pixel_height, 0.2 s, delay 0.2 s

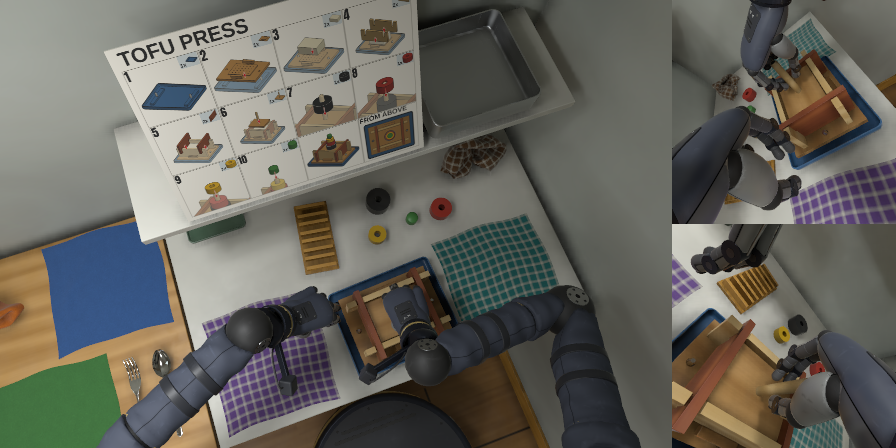R 139 1046 140, 20 98 9, -38 0 92, 16, tips 15 32 125, 24 62 125, 6 64 126, -10 43 56, -22 42 52. L -29 1018 112, 0 100 0, -90 0 -44, 26, tips 15 -27 124, 24 -67 126, 7 -67 125, -10 -40 66, -22 -39 59. Base. Camera 1180, 1 96 30, 100 -1 0

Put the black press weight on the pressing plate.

R399310133500500500508t500494499i500505500m500503499r500500507l501497507 L316322162500500500499t500500500i500500500m500500500r500500500l500500500
